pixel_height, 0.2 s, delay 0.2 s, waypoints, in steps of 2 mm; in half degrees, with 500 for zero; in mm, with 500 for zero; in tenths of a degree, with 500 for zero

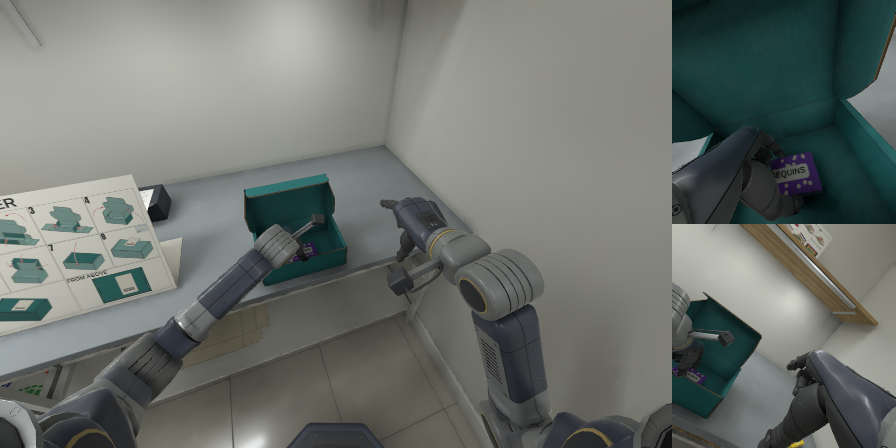R 115 371 354, -16 84 52, -25 -55 80, 72, tips 15 -12 123, 15 106 124, 6 43 74, -10 40 66, -22 39 59. L -106 576 463, 29 94 17, 51 0 -86, 36, tips 15 -10 124, 15 -76 125, 6 -45 63, -10 -42 56, -22 -41 51. Base. Camera 1395, 0 71 71, 100 0 0

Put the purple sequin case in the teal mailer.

R398225501498495487484t500512502i500488502m500500500r500500499l500501500 L299250410501500500486t501500500i500501500m500500500r500500500l501501501 B500500500
